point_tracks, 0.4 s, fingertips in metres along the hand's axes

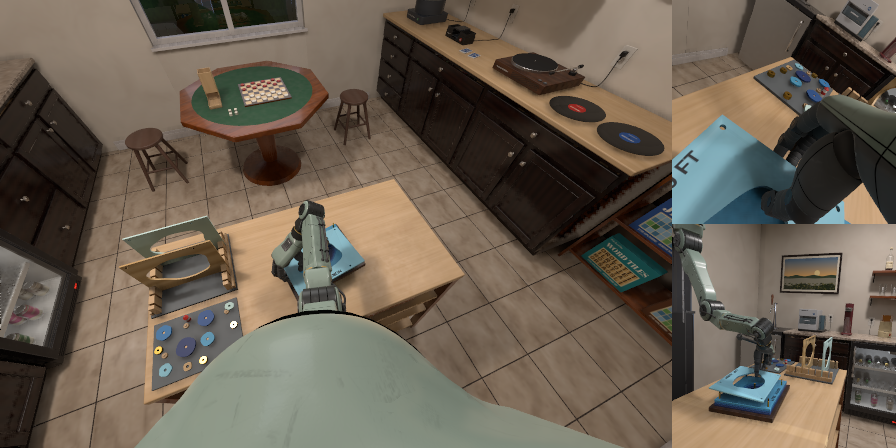R -166 183 951, 3 69 73, -83 42 -36, 41, tips 19 20 149, 30 81 150, 8 80 150, -13 50 69. Base. Camera 954, 0 -59 -81
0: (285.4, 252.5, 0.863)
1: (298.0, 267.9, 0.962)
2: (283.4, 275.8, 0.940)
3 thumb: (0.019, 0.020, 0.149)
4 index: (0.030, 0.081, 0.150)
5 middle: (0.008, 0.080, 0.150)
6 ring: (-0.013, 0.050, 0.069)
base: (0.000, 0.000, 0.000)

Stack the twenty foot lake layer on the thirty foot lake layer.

0: (287.3, 251.1, 0.845)
1: (296.9, 265.1, 0.948)
2: (285.6, 270.8, 0.933)
3 thumb: (0.022, 0.048, 0.143)
4 index: (0.029, 0.068, 0.146)
5 middle: (0.008, 0.069, 0.146)
6 ring: (-0.013, 0.051, 0.068)
